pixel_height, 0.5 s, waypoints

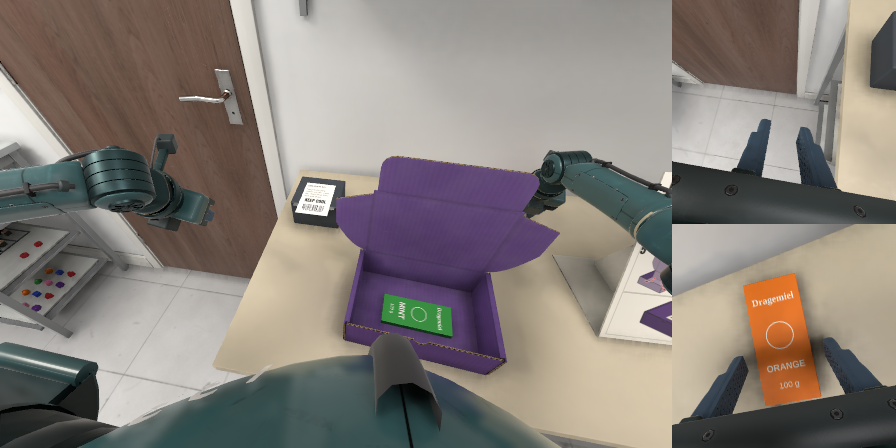R 468 482 518, 11 91 41, 96 1 -28, 82. L -271 363 381, -6 81 58, 96 20 -19, 29. Base. Head 11 46. Camera 503, 0 72 69, 100 0 0

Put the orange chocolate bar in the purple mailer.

R510209019500498500472 L198212140500500499500 B500500500 E500499
